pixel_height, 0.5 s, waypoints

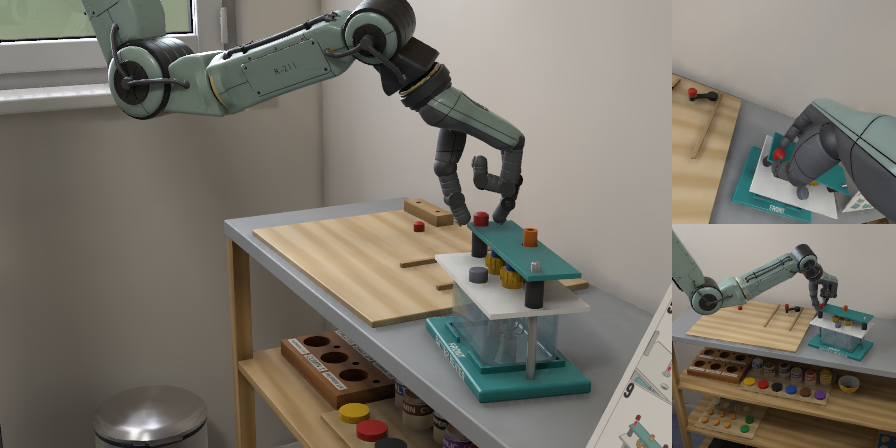R 177 316 1141, 2 100 0, 100 -2 3, 13, tips 18 34 148, 20 80 150, 8 52 80, -14 49 72. Camera 477, 0 28 96, 100 1 0

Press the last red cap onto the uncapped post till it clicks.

R479199173500500500501t501500501i500499501m499500508r500499507
